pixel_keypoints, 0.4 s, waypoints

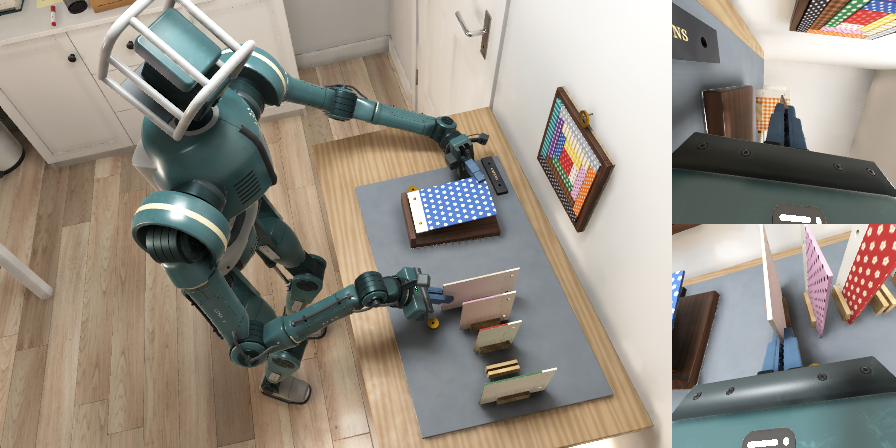R 255 168 1266, 86 14 48, 18 80 -57, 3. L 374 -115 1423, 34 72 -60, -26 -54 -80, 3. Base. Camera 1237, -11 -56 -82

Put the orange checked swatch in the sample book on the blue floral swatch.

R567593485608595484610604487 L620392506641430500641446516 B500500500
